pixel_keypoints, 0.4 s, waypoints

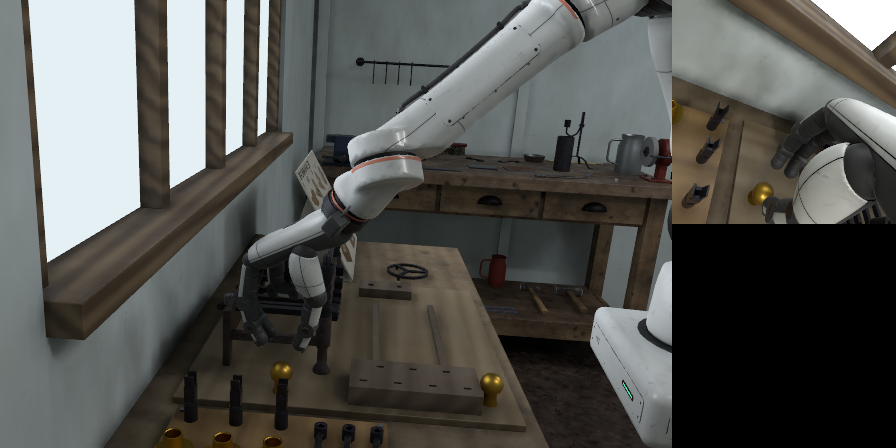R -77 156 856, -3 96 28, -90 -15 40, 35, tips 21 38 177, 34 94 178, 9 94 178, -14 57 94, -31 56 85. Base. Camera 481, 5 -97 -26

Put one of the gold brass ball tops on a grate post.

R446599522460719524431705522t500500500i501501500m500499500r499500500l500500500 B500500500
